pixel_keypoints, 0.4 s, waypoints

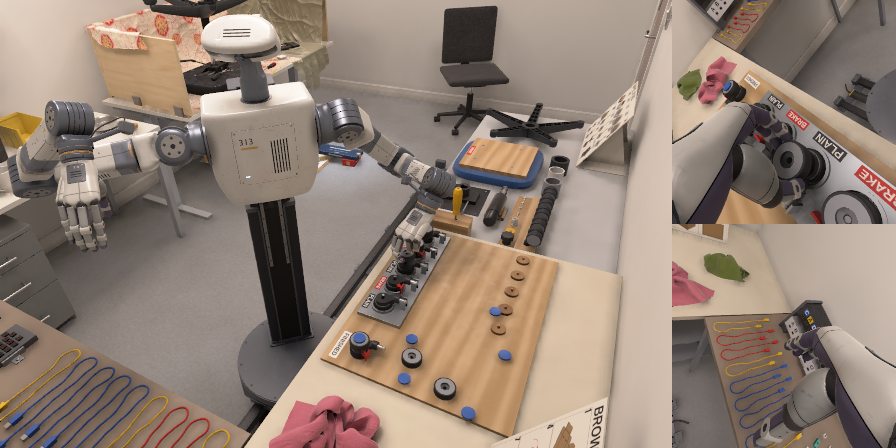R -474 6 972, 5 81 58, 25 55 -80, 96, tips 15 -12 123, 21 106 124, 4 106 125, -13 107 122, -28 104 102. L 202 82 1368, 6 81 58, 76 -42 51, 43, tips 15 -16 124, 24 -74 126, 6 -74 125, -10 -43 56, -22 -42 51. Base. Camera 959, -5 -81 -58

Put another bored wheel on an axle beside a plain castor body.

L570493502574538500563549505t501484497i499507499m500506499r499500499l501501501 B500500500
